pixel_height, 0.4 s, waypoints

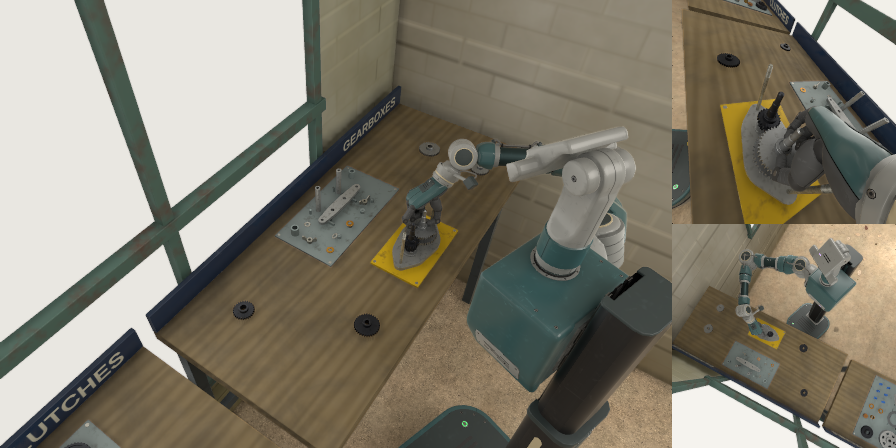R 230 1034 953, 4 97 -24, -98 0 -20, 13, tips 16 27 107, 17 66 109, 7 45 62, -10 42 56, -22 42 51. Base. Camera 1091, 0 73 68, 100 0 0

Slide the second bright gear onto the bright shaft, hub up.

R420227057500500500508t500494499i500506499m500498507r500499503l501497503 B500500500
